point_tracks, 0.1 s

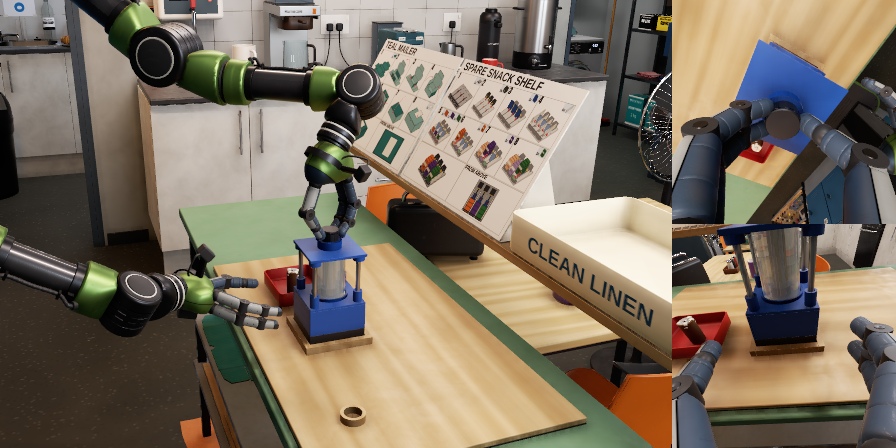R -129 128 1193, 89 15 42, 35 34 -87, 119, tips 0 -69 146, 12 67 147, -12 68 147. L -11 9 1194, 0 94 35, -74 24 -63, 22, tips 0 21 145, 12 -18 145, -12 -19 146. Base. Camera 644, 1 -94 -35
0: (189.6, 290.6, 1.143)
1: (248.9, 281.8, 1.254)
2: (270.2, 317.3, 1.133)
3: (0.000, -0.069, 0.146)
4: (0.012, 0.067, 0.147)
5: (-0.012, 0.068, 0.147)
10: (328.1, 160.2, 1.152)
11: (319.3, 231.5, 1.181)
12: (337.6, 225.5, 1.208)
13: (0.000, 0.021, 0.145)
14: (0.012, -0.018, 0.145)
15: (-0.012, -0.019, 0.146)
base: (0.000, 0.000, 0.000)

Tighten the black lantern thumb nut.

0: (189.9, 290.7, 1.143)
1: (249.2, 281.9, 1.254)
2: (270.5, 317.2, 1.133)
3: (0.000, -0.068, 0.146)
4: (0.012, 0.068, 0.147)
5: (-0.012, 0.067, 0.147)
10: (328.4, 159.5, 1.152)
11: (320.9, 229.1, 1.189)
12: (334.8, 226.3, 1.202)
13: (0.000, 0.007, 0.140)
14: (0.012, -0.010, 0.143)
15: (-0.012, -0.009, 0.143)
